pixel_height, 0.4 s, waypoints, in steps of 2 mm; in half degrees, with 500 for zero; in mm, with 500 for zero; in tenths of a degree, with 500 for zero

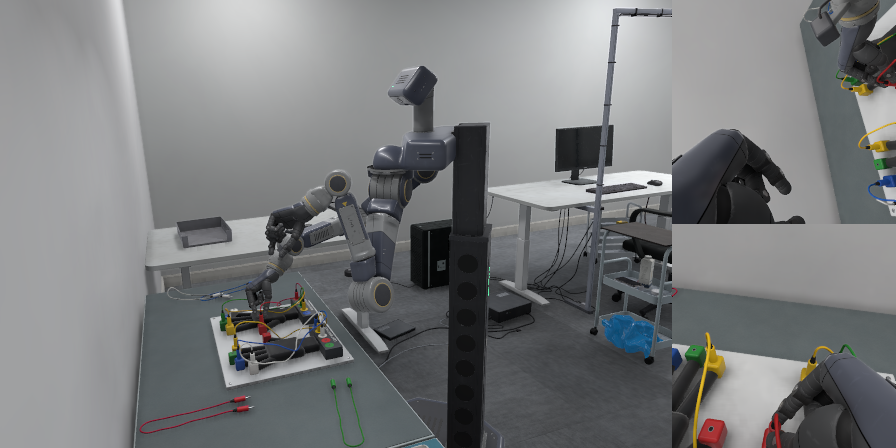R -252 619 1352, 11 86 -50, -99 3 -16, 0, tips 14 37 125, 17 57 127, 7 45 63, -10 43 56, -22 42 51. L -167 377 1199, -40 76 -50, 78 0 -63, 11, tips 15 -28 125, 15 -65 125, 6 -44 74, -10 -41 66, -21 -39 60. Base. Camera 1451, -1 25 97, 100 4 0

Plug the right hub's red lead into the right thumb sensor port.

R260313416t502516495i502485495m500500499r500500500l500500500 L276250537500500500501t500501500i500500500m500500500r500500500l500500500 B500500500
